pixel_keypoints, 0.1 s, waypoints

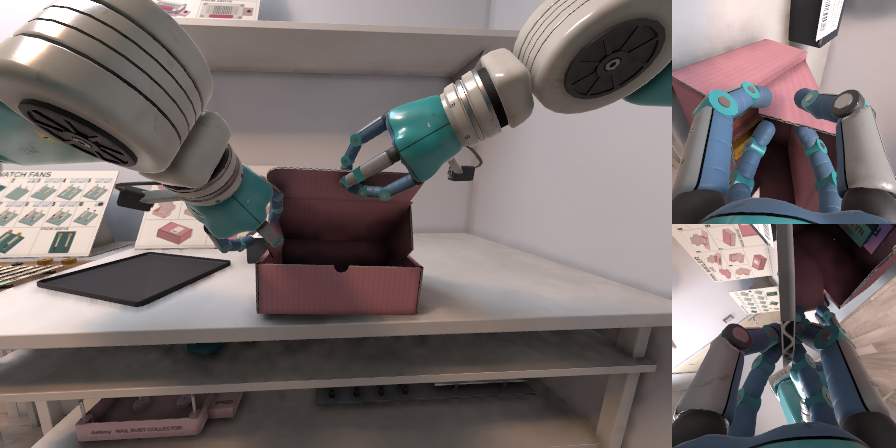R 20 -58 290, -72 31 62, -49 40 -77, 3, tips 0 -8 123, 8 0 123, 0 8 123, -8 0 122. L -109 6 320, 3 37 93, -77 -58 26, 27, tips 0 20 124, 22 0 124, 0 -20 124, -24 0 125. Base. Head 9 10. Camera 993, 0 -99 -17

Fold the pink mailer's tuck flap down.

R610352502518431497513436509t500510494i486500492m500484491r514500491 L341393548389477515407499506t500499499i498500499m500501499r507500497 B500500500 E500501
